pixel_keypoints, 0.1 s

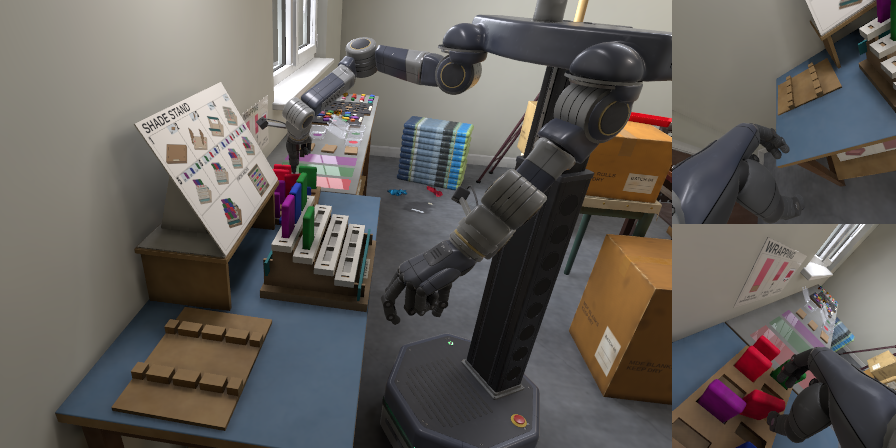R -134 -187 1389, -5 84 55, -6 -55 83, 40, tips 15 20 124, 24 74 125, 6 75 125, -10 40 66, -22 39 60. L 132 145 722, -5 88 47, 98 -5 18, 58, tips 15 -10 124, 24 -84 126, 7 -83 126, -10 -40 66, -21 -39 60. Base. Camera 644, 5 -88 -47

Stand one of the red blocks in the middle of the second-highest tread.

R457357502458416506456406499t500500500i500500500m500500500r500500500l500500500 L589537500601626501554632499t500500500i500500500m500500500r500500500l501500500 B500500500
